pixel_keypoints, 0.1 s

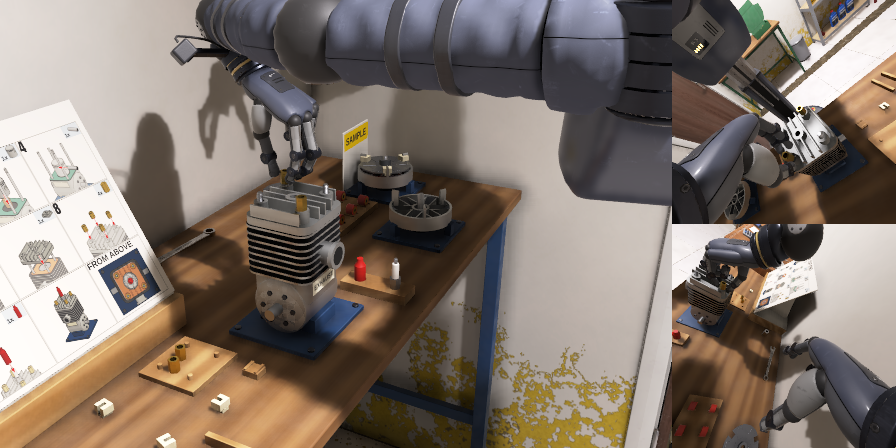R -110 -259 1244, 1 91 42, -69 32 -65, 96, tips 15 -12 123, 24 104 125, 7 106 125, -10 40 66, -21 39 59. L -72 -75 1020, 1 91 41, -84 -22 50, 18, tips 15 -30 124, 24 -63 126, 6 -63 125, -10 -42 59, -22 -41 53. Base. Camera 1380, -1 -91 -42

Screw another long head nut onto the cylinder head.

R430161500t500500500i500502499m500500500r500500500l500500500 L444291500436414501460422499t501500500i500499500m500499500r500501505l501501504 B500500500
